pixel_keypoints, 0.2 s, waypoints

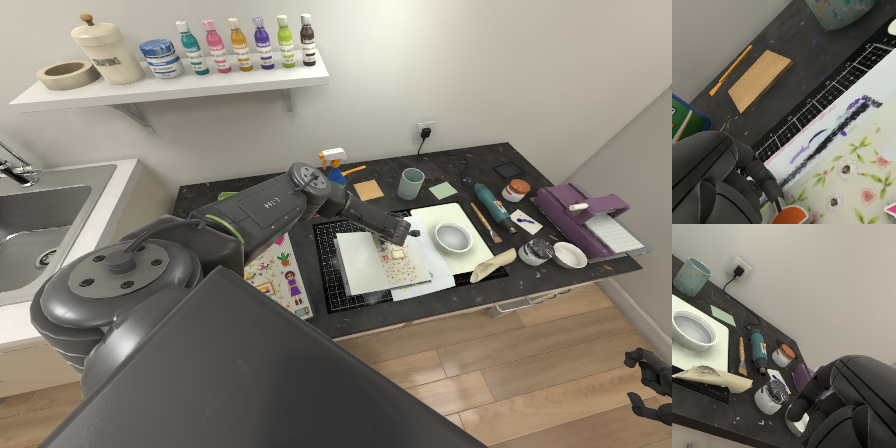R 493 262 380, 7 32 94, 24 -92 30, 22, tips 14 15 90, 14 63 92, 6 37 62, -8 34 55, -18 33 50. L 154 43 812, 0 58 81, 21 80 -57, 16, tips 14 -19 91, 14 -58 92, 5 -38 53, -9 -35 47, -18 -35 43. Base. Head 31 54. Camera 696, 0 -58 -81

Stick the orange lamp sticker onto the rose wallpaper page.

R882778500789752498786705502t500500500i500500500m500500500r500500500l500500500 L547486501543524497540509505t500502500i500499500m500500500r500500500l500501501 B500500500 E500500
